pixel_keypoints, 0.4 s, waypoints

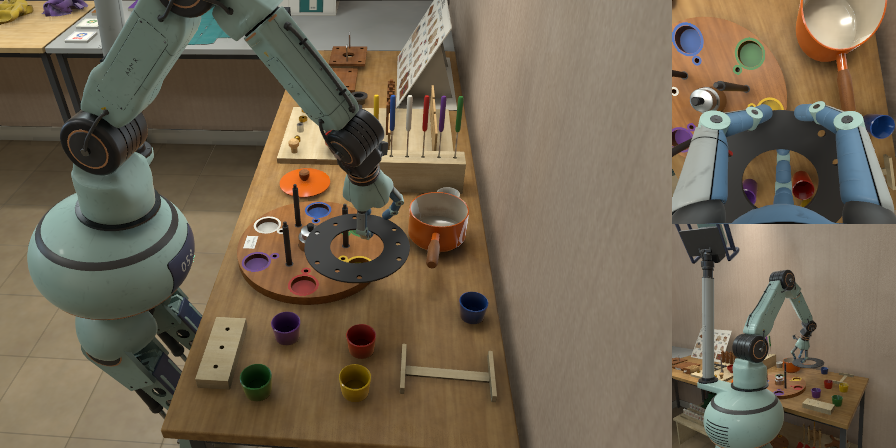R 78 -13 1187, 18 52 83, 62 60 -51, 38, tips 0 -24 144, 20 11 144, -30 16 147. Base. Camera 882, -3 -79 -62

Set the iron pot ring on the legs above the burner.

R504392533509437526522456532t499502499i497505500m517490493
